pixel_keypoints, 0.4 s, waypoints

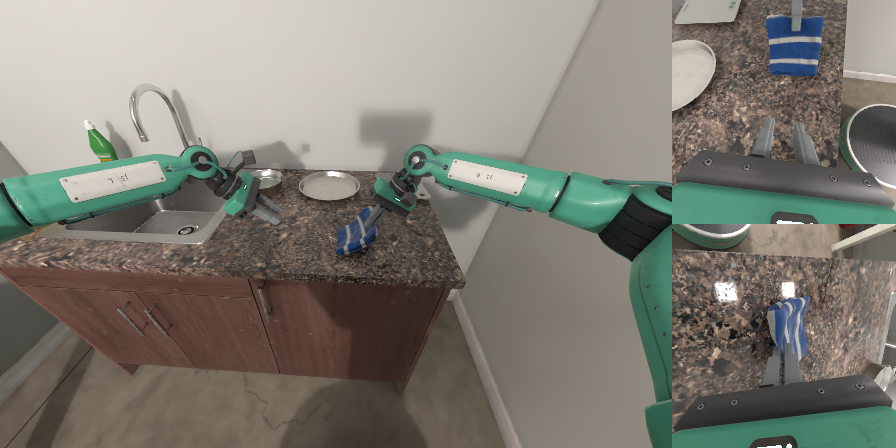R 96 -2 663, -51 69 51, -86 -39 -33, 3. L -159 -24 630, 66 48 57, 2 76 -65, 26. Camera 1381, 0 -79 -61

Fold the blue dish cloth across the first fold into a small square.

R583473551553516536549512539 L398447500
